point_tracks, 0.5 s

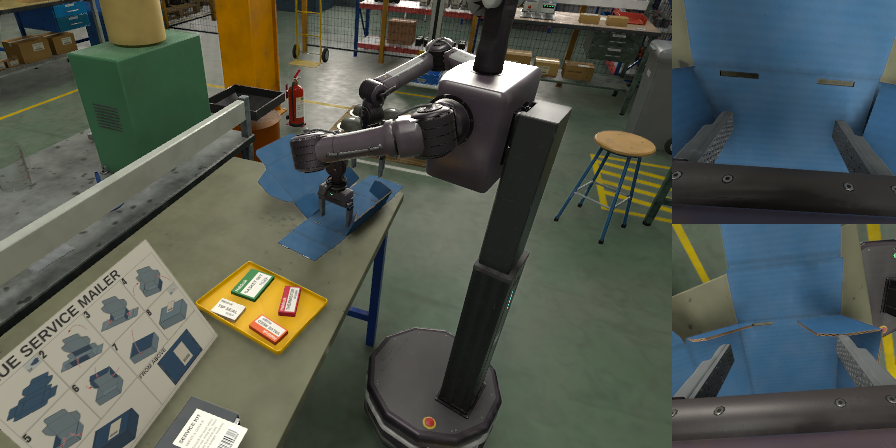R 112 -200 1613, -3 81 58, 81 37 -46, 103. L -3 -21 1536, -3 82 57, -81 -36 46, 99. Base. Camera 1742, 3 -82 -58
0: (368.4, 137.4, 1.543)
1: (351.9, 162.8, 1.641)
2: (380.3, 173.2, 1.584)
10: (335.2, 186.9, 1.467)
11: (320.5, 211.0, 1.563)
12: (348.4, 223.0, 1.508)
base: (0.000, 0.000, 0.000)

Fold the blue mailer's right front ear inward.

0: (352.5, 131.8, 1.580)
1: (339.1, 159.4, 1.677)
2: (368.3, 166.5, 1.610)
10: (335.2, 188.8, 1.470)
11: (320.6, 212.9, 1.567)
12: (348.4, 224.9, 1.510)
